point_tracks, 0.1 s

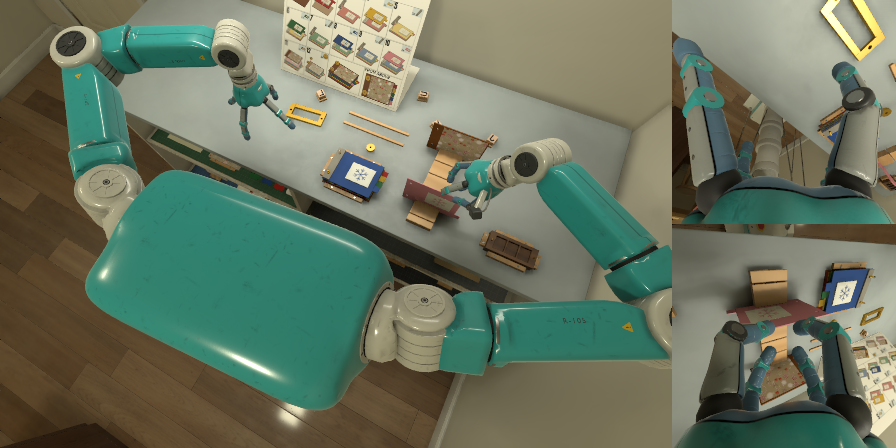R 272 -80 751, -34 13 93, -25 -97 4, 32, tips 0 -23 123, 23 0 123, 0 23 123, -22 0 123. L -194 -280 847, 7 34 94, 46 -84 28, 124, tips 0 69 123, 92 0 112, 0 -68 123, -96 0 109. Base. Camera 845, -6 -34 -94
0: (495.0, 174.5, 0.639)
1: (456.4, 199.2, 0.750)
2: (450.6, 177.5, 0.752)
3: (0.000, -0.023, 0.123)
4: (0.023, 0.000, 0.123)
5: (0.000, 0.023, 0.123)
6: (-0.022, 0.000, 0.123)
10: (245.4, 80.0, 0.735)
11: (274.6, 94.6, 0.867)
12: (245.4, 136.2, 0.827)
13: (0.000, 0.069, 0.123)
14: (0.092, 0.000, 0.112)
15: (0.000, -0.068, 0.123)
16: (-0.096, 0.000, 0.109)
base: (0.000, 0.000, 0.000)

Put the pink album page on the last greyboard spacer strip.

0: (497.1, 179.3, 0.649)
1: (458.3, 202.8, 0.760)
2: (452.5, 181.2, 0.762)
3: (0.000, -0.023, 0.124)
5: (0.000, 0.023, 0.124)
10: (245.4, 80.0, 0.735)
11: (274.6, 94.6, 0.867)
12: (245.5, 136.0, 0.828)
13: (0.000, 0.068, 0.123)
14: (0.096, 0.000, 0.108)
